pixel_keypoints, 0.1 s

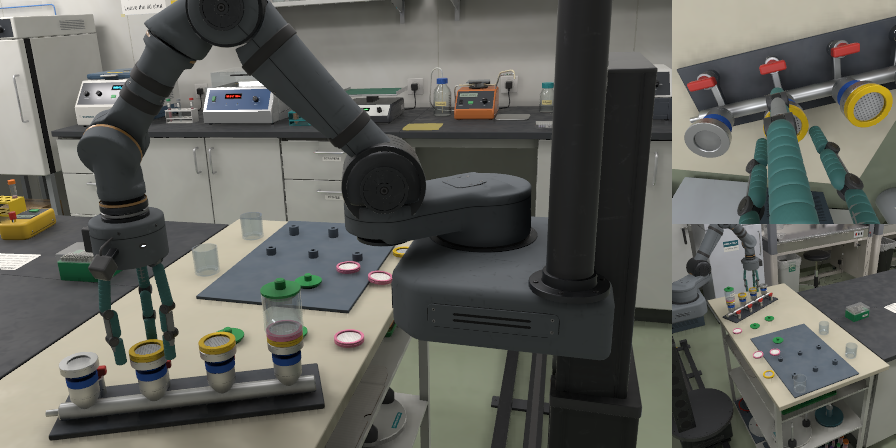R -275 178 950, 6 95 31, 80 -23 56, 64. Base. Camera 564, -6 -95 -31

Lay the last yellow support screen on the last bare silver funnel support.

R299566500282695499339665501 B500500500
